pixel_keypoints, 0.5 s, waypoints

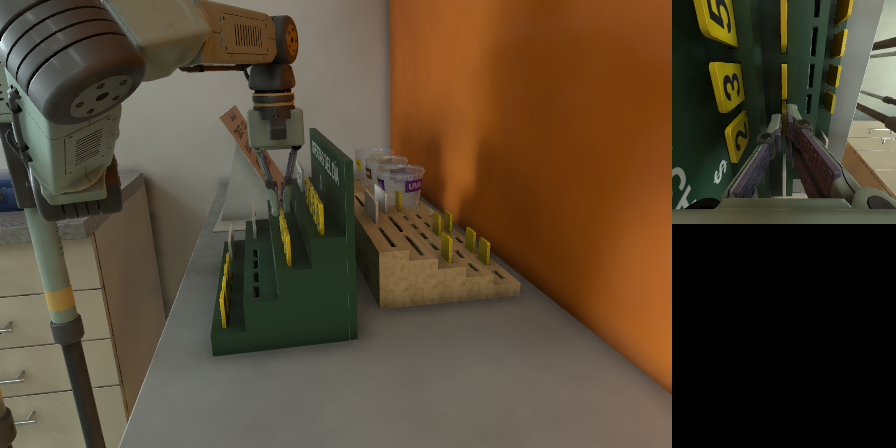R -90 -35 802, 3 95 30, -99 8 -14, 4. Base. Camera 359, -4 -95 -30

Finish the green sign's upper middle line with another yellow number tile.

R439355500456466501431468499 B500500500
